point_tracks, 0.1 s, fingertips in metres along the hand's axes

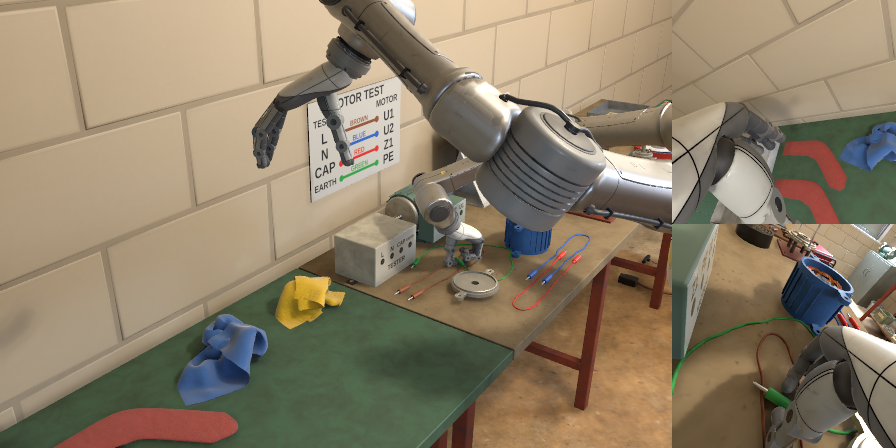R 324 103 1780, -2 86 51, 92 -17 34, 8, tips 17 33 122, 18 68 123, 7 47 80, -11 44 71. L -43 -101 1012, 2 91 41, 100 1 -7, 104, tips 9 10 133, 25 -112 135, 6 -113 135, -11 -113 131. Camera 833, -2 -91 -41
0: (464.7, 222.9, 1.718)
1: (454.5, 263.4, 1.775)
2: (463.8, 261.3, 1.784)
3 thumb: (0.017, 0.033, 0.122)
4 index: (0.018, 0.068, 0.123)
5 middle: (0.007, 0.047, 0.080)
6 ring: (-0.011, 0.044, 0.071)
10: (302.5, 74.0, 0.963)
11: (347.4, 155.0, 1.007)
12: (264.6, 154.7, 1.016)
13 thumb: (0.009, 0.010, 0.133)
14 index: (0.025, -0.112, 0.135)
15 middle: (0.006, -0.113, 0.135)
16 ring: (-0.011, -0.113, 0.131)

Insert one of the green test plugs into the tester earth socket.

0: (464.8, 223.4, 1.719)
1: (455.6, 263.7, 1.776)
2: (462.6, 262.1, 1.784)
3 thumb: (0.018, 0.038, 0.122)
4 index: (0.019, 0.064, 0.123)
6 ring: (-0.011, 0.044, 0.072)
10: (302.6, 73.8, 0.963)
11: (347.4, 154.8, 1.008)
12: (264.7, 154.6, 1.017)
